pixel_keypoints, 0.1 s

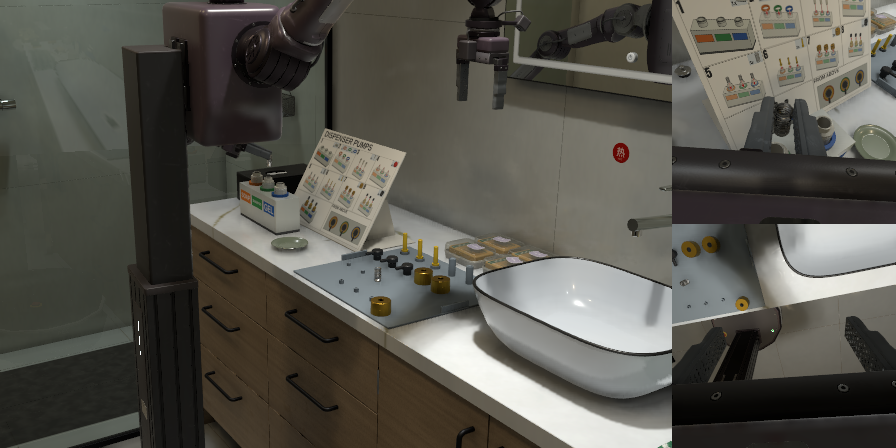R 282 -246 1658, 0 96 29, 44 26 -86, 110. L -205 -207 2500, 93 37 2, -10 29 -95, 17. Base. Camera 746, 0 -96 -29

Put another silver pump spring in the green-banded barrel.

R645220500 L391373502428395504429393501 B500500500
